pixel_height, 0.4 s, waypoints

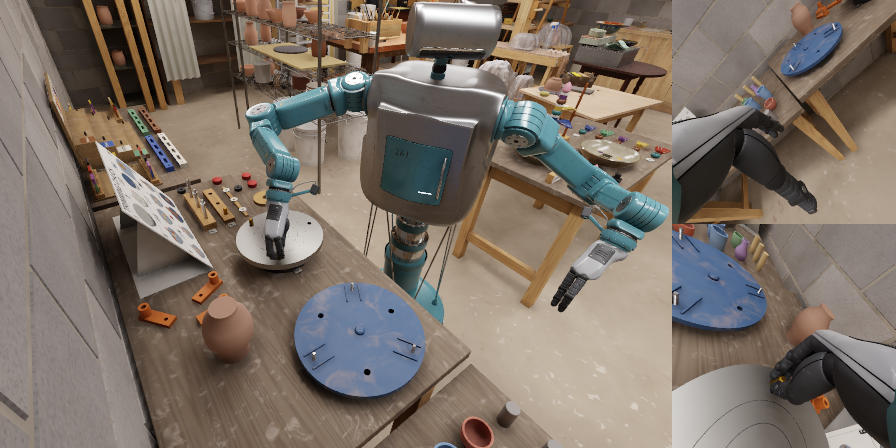R -129 612 664, 1 100 0, -23 0 -97, 3, tips 14 36 124, 24 51 126, 7 55 125. L 566 592 533, 0 100 0, 79 0 62, 96, tips 15 12 123, 21 -106 124, 4 -106 125. Base. Camera 706, 2 61 79, 100 -3 0

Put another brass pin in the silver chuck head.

R279253090500500500497t502507498i499498499m499495498 L568291114
